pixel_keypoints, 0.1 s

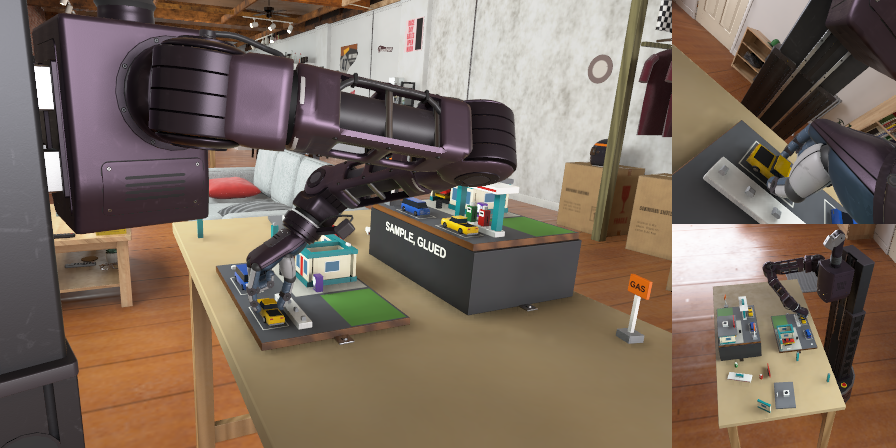R -103 124 740, -6 98 19, -90 3 -43, 13, tips 12 21 104, 12 57 105, 6 38 53, -8 36 47, -18 35 43. Base. Camera 1187, 3 -97 -25

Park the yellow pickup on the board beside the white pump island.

R435504500438617495425619503t501517495i503483495m500500501r500499501l500500500 B500500500
